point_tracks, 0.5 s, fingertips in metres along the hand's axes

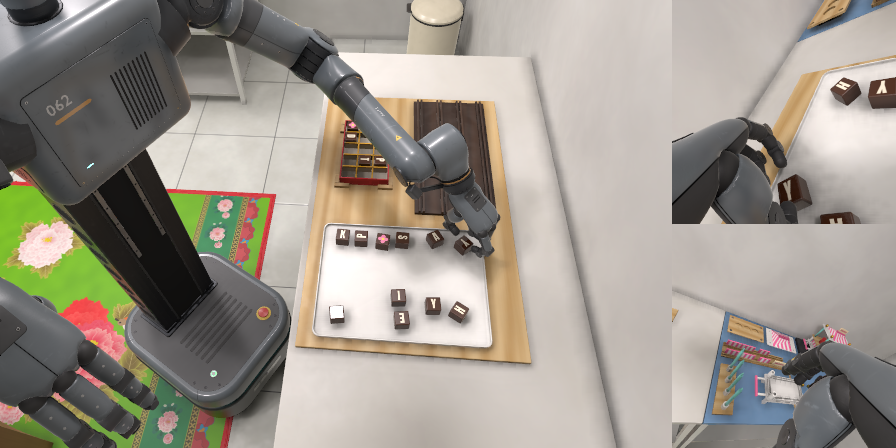R -225 138 439, 3 56 83, 82 45 -34, 96, tips 17 -13 122, 29 106 123, 6 107 125, -18 107 121. L 268 36 986, 4 55 84, -74 -55 39, 21, tips 17 -20 107, 26 -73 109, 6 -44 74, -13 -40 66. Camera 890, -3 -56 -83
0: (14.4, 321.6, 0.340)
1: (51.9, 339.1, 0.459)
2: (133.9, 409.7, 0.420)
3 thumb: (0.017, -0.013, 0.122)
4 index: (0.029, 0.106, 0.123)
5 middle: (0.006, 0.107, 0.125)
6 ring: (-0.018, 0.107, 0.121)
10: (477.3, 206.7, 0.886)
11: (456.5, 234.6, 0.994)
12: (473.5, 246.0, 0.978)
13 thumb: (0.017, -0.020, 0.107)
14 index: (0.026, -0.073, 0.109)
15 middle: (0.006, -0.044, 0.074)
16 ring: (-0.013, -0.040, 0.066)

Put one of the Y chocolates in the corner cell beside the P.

0: (13.4, 323.4, 0.340)
1: (51.6, 339.9, 0.459)
2: (133.3, 411.1, 0.419)
10: (476.2, 209.2, 0.893)
11: (455.6, 236.6, 1.001)
12: (472.6, 248.0, 0.985)
14 index: (0.027, -0.073, 0.109)
15 middle: (0.006, -0.044, 0.075)
16 ring: (-0.013, -0.040, 0.067)
